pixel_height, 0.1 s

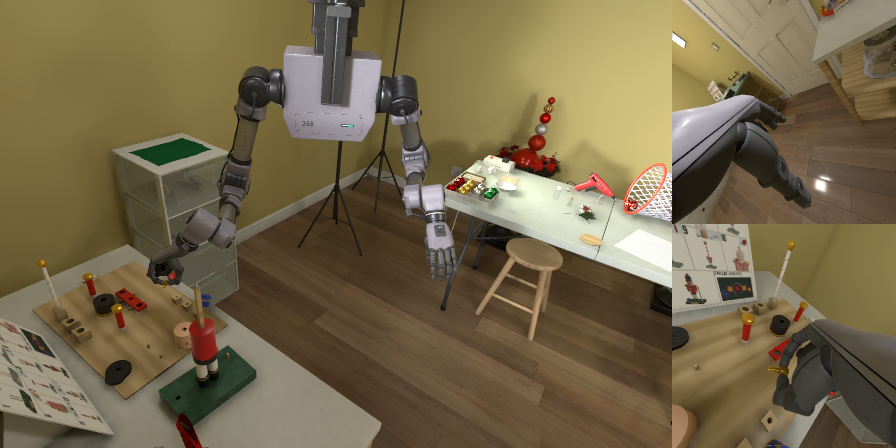R -437 789 912, -1 97 -24, -98 3 17, 3, tips 16 32 108, 22 56 109, 5 44 67, -12 41 60, -27 39 55. L 363 746 1023, 12 99 -9, 0 9 100, 96, tips 15 12 123, 26 -105 124, 5 -106 125, -16 -106 122, -40 -102 103. Base. Camera 898, 4 51 86, 100 -7 0

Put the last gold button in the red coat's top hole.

R168291129500477500497t500503499i500498499r500499500l500500500 L432265152500500500500 B500500500
